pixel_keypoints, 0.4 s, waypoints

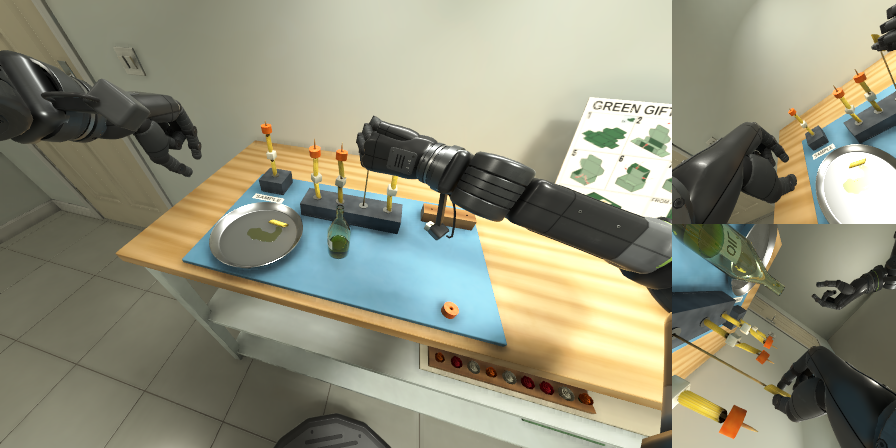R 72 -161 431, -9 -65 75, -99 2 -11, 1, tips 15 35 125, 16 57 126, 7 44 72, -10 40 64, -21 39 59. L -235 -103 362, -1 43 90, -15 89 -43, 10, tips 15 -29 125, 15 -64 126, 6 -44 74, -10 -40 66, -22 -39 59. Base. Head -8 35. Camera 409, 2 -72 -70

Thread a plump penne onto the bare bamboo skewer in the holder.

R548450581536403563530402565t500504499i501497499m500500500r500500500l500500500 L294295499349416496359391502t500500500i500500500m500500500r500500499l500500500 B500500500
